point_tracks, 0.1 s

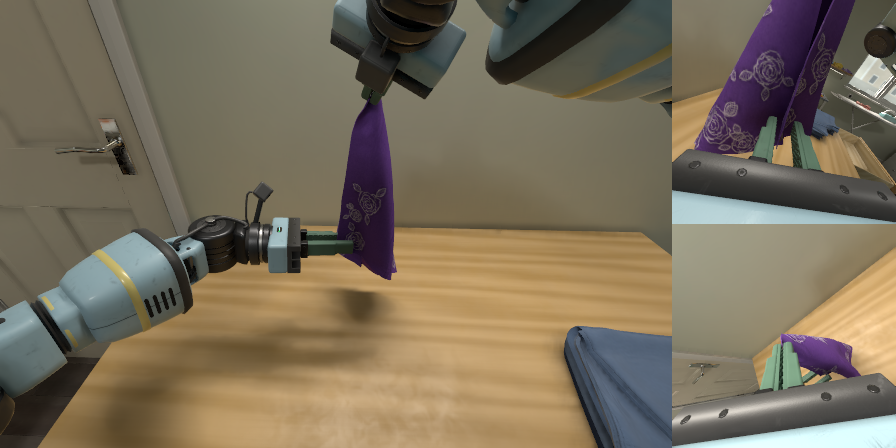R 47 -167 381, -8 8 99, 87 50 3, 2. L 14 31 509, 99 0 13, 12 39 -91, 21. Base. Head -12 35. Camera 1299, 0 -81 -58
0: (401.1, 18.2, 0.261)
1: (365.2, 85.2, 0.380)
2: (380.2, 94.2, 0.381)
10: (270.3, 242.3, 0.494)
11: (345.1, 247.4, 0.491)
12: (341.6, 236.5, 0.528)
base: (0.000, 0.000, 0.000)
head: (-0.202, 0.619)

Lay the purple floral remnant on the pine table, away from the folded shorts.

0: (401.0, 18.1, 0.261)
1: (365.5, 85.4, 0.380)
2: (379.9, 93.9, 0.381)
10: (270.2, 242.2, 0.494)
11: (344.9, 247.1, 0.492)
12: (341.5, 236.6, 0.527)
